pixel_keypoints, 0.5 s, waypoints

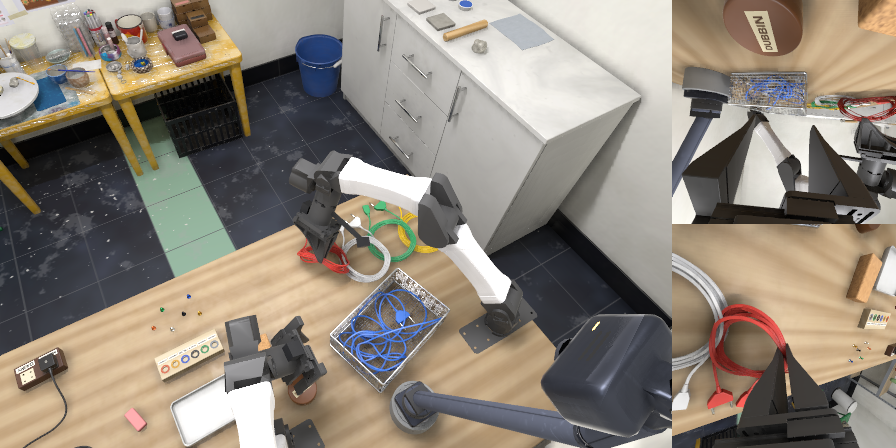R -34 84 1107, -32 81 49, -51 29 -81, 6. L -51 279 942, 72 -4 70, -46 -78 42, 71. Camera 1039, 2 -56 -83

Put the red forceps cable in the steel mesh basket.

R525464523488513479485510483 L427721500
